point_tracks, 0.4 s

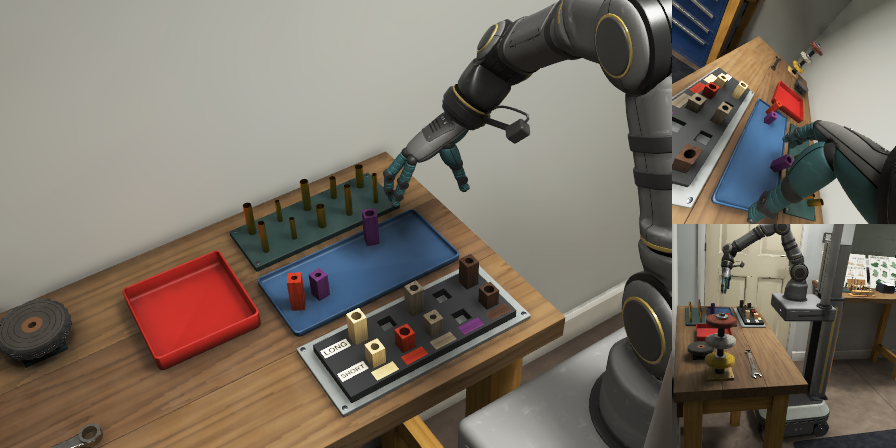R 127 -45 1129, 9 74 67, -98 17 -6, 81, tips 13 -9 104, 20 88 105, 6 89 105. Base. Camera 1673, -8 -74 -67
0: (427.1, 117.1, 1.049)
1: (464.2, 183.8, 1.132)
2: (391.9, 196.3, 1.126)
3: (0.013, -0.009, 0.104)
4: (0.020, 0.088, 0.105)
5: (0.006, 0.089, 0.105)
base: (0.000, 0.000, 0.000)

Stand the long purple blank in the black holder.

0: (384.8, 117.2, 1.073)
1: (412.0, 183.7, 1.157)
2: (365.6, 193.5, 1.150)
3: (0.013, 0.013, 0.105)
4: (0.020, 0.069, 0.106)
5: (0.005, 0.068, 0.105)
